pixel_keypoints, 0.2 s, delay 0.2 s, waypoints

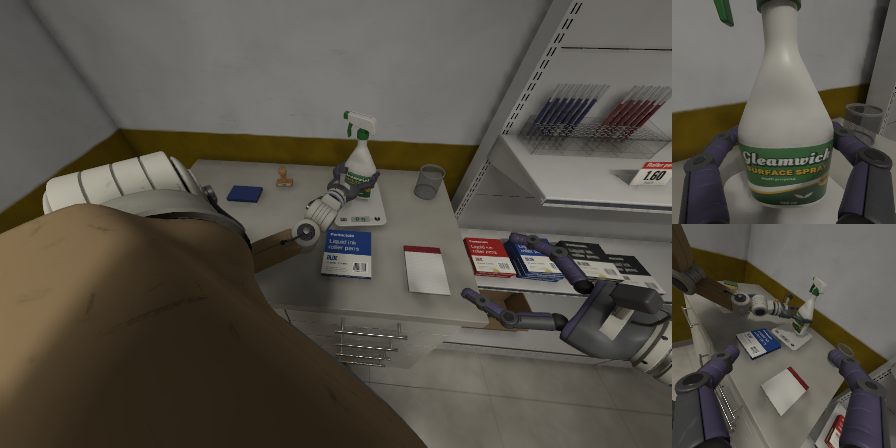R 246 66 358, -55 -39 74, 72 -67 18, 105, tips 0 -61 146, 0 60 147. L 74 -171 740, 48 -64 60, 88 36 -31, 94, tips 0 57 146, 0 -53 147. Camera 585, 0 -65 -76

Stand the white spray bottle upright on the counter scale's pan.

R767645500633609499683520501t500500500i500500500 L505449499537425503508411496t500460495i500557485
